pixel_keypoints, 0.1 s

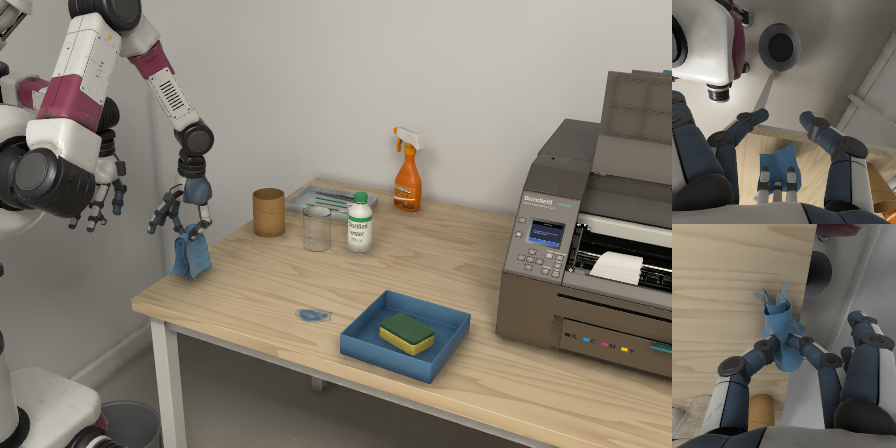R -332 20 1625, -14 88 44, -95 -25 20, 0, tips 0 -10 145, 23 77 145, 0 8 147, -23 78 145. L -522 -24 1672, -1 91 41, 31 -39 87, 36, tips 0 28 145, 23 -103 129, 0 -26 147, -23 -102 129. Camera 807, 2 -91 -42

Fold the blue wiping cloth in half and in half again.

R369451498367524499359520499t500513494i500501500m500479489r500500500 L268410500282475502266491498t500500500i500500500m500500500r500500500
